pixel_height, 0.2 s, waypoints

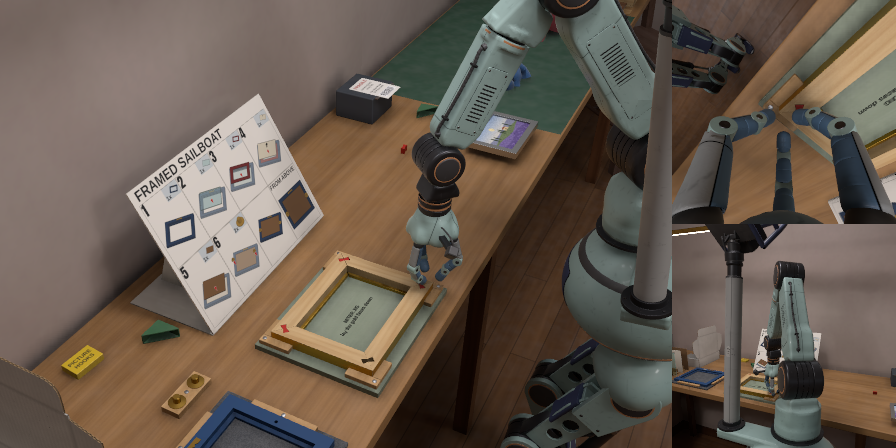R 174 967 1174, 0 100 0, -97 0 24, 24, tips 0 -20 147, 17 10 146, -18 10 147. Base. Camera 1021, 0 59 81, 100 0 0

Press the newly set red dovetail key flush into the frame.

R428274048500500500501t500499500i500500500m500500500
